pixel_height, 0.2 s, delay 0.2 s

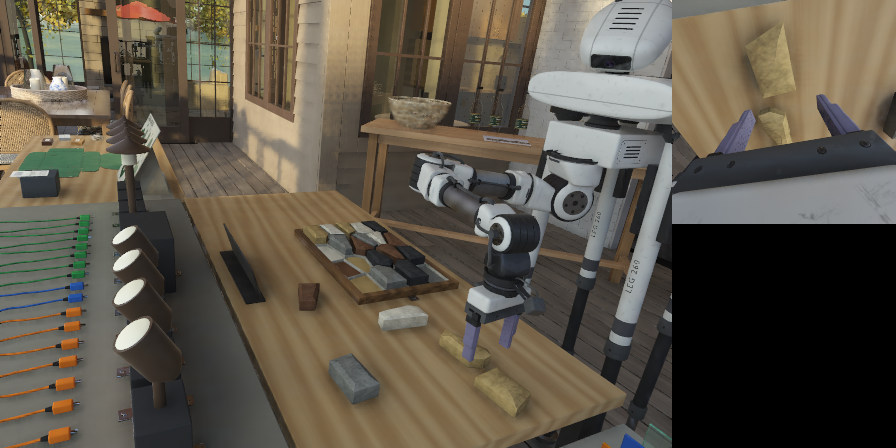R 318 486 728, -1 100 0, -86 -1 -51, 87. Base. Camera 564, 3 35 94, 100 -8 0

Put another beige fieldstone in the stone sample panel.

R487345078 B496535500
